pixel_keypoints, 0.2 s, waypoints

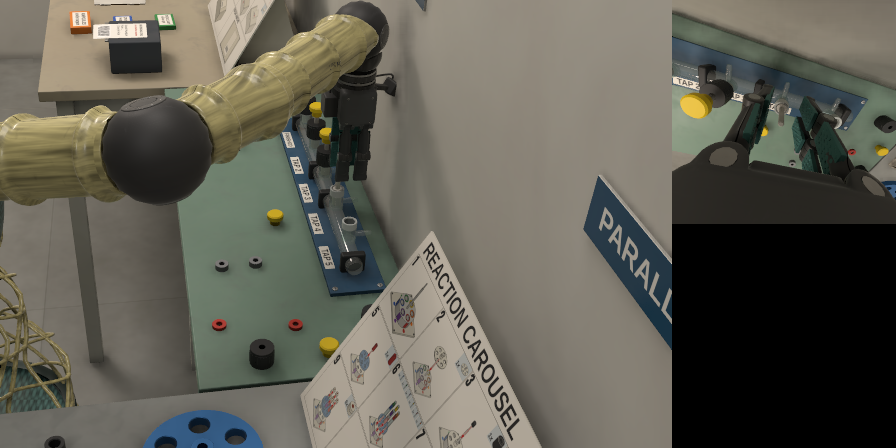R 20 -100 1452, -7 82 58, 21 58 -79, 36. Camera 881, 7 -81 -58

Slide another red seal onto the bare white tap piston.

R516285483
